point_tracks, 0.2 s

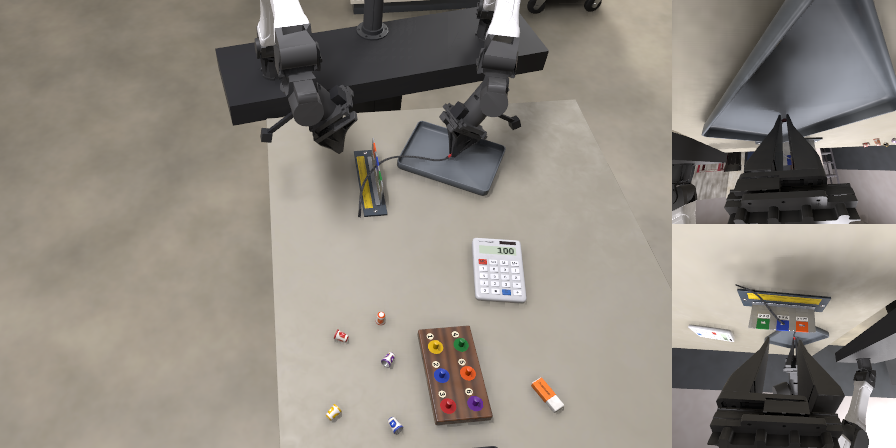R 2 -172 1336, 63 43 65, -9 -79 61, 38. L 279 -169 1478, -55 67 50, 36 72 -59, 7. Camera 1075, 0 -62 -78
0: (298.3, 111.1, 1.257)
1: (337.2, 151.6, 1.318)
2: (334.7, 132.1, 1.353)
10: (488.0, 112.0, 1.418)
11: (456.6, 154.8, 1.470)
12: (451.2, 147.2, 1.485)

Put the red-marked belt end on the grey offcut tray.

0: (298.3, 111.1, 1.257)
1: (337.2, 151.6, 1.318)
2: (334.7, 132.0, 1.353)
10: (487.9, 112.1, 1.419)
11: (458.9, 158.1, 1.464)
12: (448.9, 144.1, 1.493)
